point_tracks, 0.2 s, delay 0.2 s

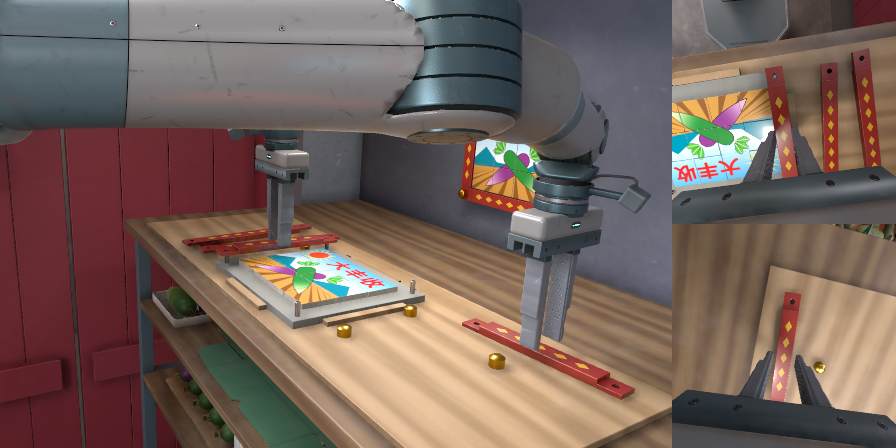R 268 143 756, -4 97 24, -80 11 -58, 40. L -106 24 1091, -4 97 24, -52 -23 82, 29. Base. Camera 350, 4 -97 -24
0: (553.6, 244.1, 0.726)
1: (554.6, 327.8, 0.773)
2: (527.0, 338.0, 0.738)
10: (279.9, 172.4, 1.062)
11: (272.8, 232.7, 1.111)
12: (284.4, 239.1, 1.071)
base: (0.000, 0.000, 0.000)

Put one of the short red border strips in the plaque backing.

10: (279.5, 179.3, 1.066)
11: (275.9, 240.9, 1.103)
12: (280.6, 243.6, 1.087)
